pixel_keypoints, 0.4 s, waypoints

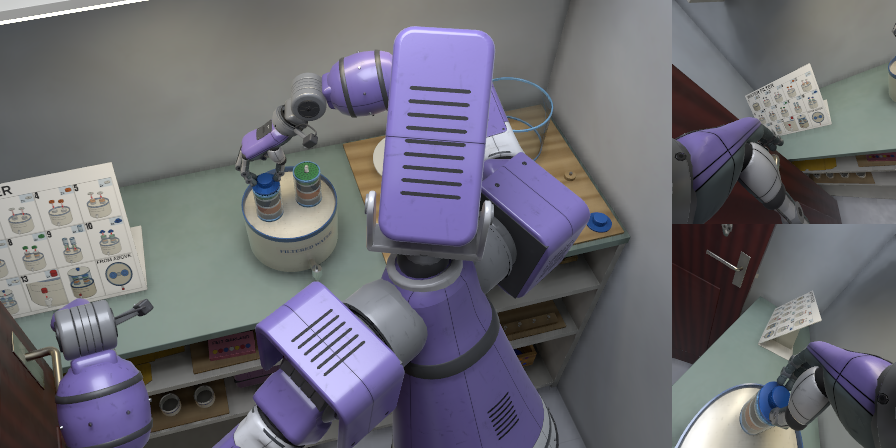R -148 -98 1453, 3 62 78, -100 7 -1, 34, tips 15 23 125, 24 72 125, 6 72 125, -10 40 66. L -385 195 1134, 3 63 78, 67 56 -48, 96, tips 15 12 123, 21 -106 124, 4 -106 125, -13 -107 122. Base. Camera 1307, -3 -63 -78

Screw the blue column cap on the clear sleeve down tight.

R422367502438424506419436498t500505500i500495500m500496500r500500500 L240618500 B500500500
